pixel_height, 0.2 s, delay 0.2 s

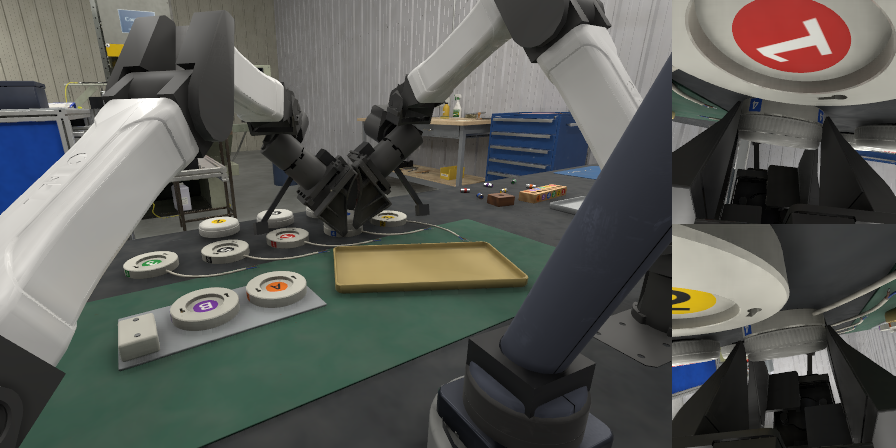R 25 207 677, -75 62 -23, 28 -1 -96, 75. L -9 217 666, 68 69 24, -33 -1 94, 75. Camera 230, -1 31 95, 100 3 0

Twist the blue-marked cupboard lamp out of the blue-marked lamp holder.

R351217023500500500494 L333224012500501500495
